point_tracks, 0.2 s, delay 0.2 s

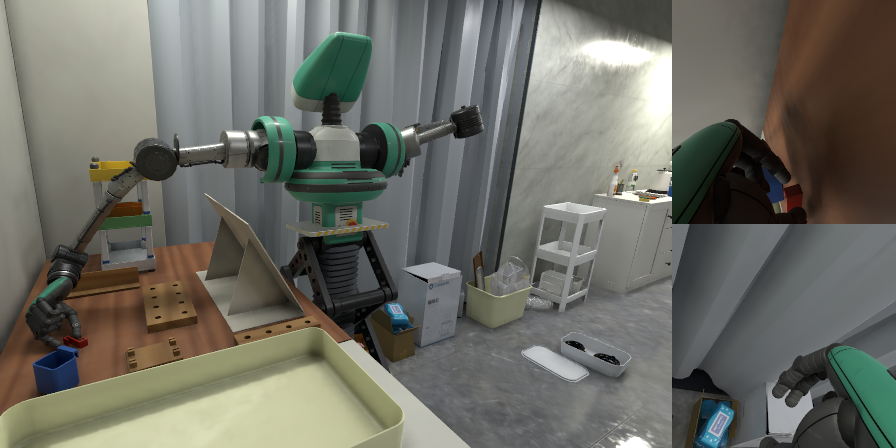R 292 -235 1699, -4 96 26, -11 -26 96, 36, tips 15 21 124, 24 73 126, 6 73 126, -10 40 66, -21 39 60. L -592 249 802, 71 67 -21, 45 -21 87, 13, tips 15 -27 124, 15 -67 126, 6 -43 74, -10 -40 66, -21 -39 60. Base. Camera 479, 4 -97 -25
0: (400.3, 146.0, 1.667)
1: (399.7, 173.1, 1.672)
2: (396.4, 171.6, 1.725)
3: (0.015, 0.021, 0.124)
4: (0.024, 0.073, 0.126)
5: (0.006, 0.073, 0.126)
6: (-0.010, 0.040, 0.066)
7: (-0.021, 0.039, 0.060)
10: (35.3, 297.3, 0.827)
11: (72.9, 332.9, 0.816)
12: (56.3, 340.1, 0.787)
13: (0.015, -0.027, 0.124)
14: (0.015, -0.067, 0.126)
15: (0.006, -0.043, 0.074)
16: (-0.010, -0.040, 0.066)
17: (-0.021, -0.039, 0.060)
base: (0.000, 0.000, 0.000)

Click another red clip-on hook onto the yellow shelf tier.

0: (400.4, 146.0, 1.667)
1: (399.7, 173.1, 1.672)
2: (396.4, 171.6, 1.725)
3: (0.015, 0.022, 0.124)
6: (-0.010, 0.040, 0.065)
10: (35.3, 297.1, 0.827)
11: (70.8, 333.7, 0.812)
12: (58.2, 339.1, 0.790)
13: (0.015, -0.032, 0.124)
14: (0.016, -0.060, 0.126)
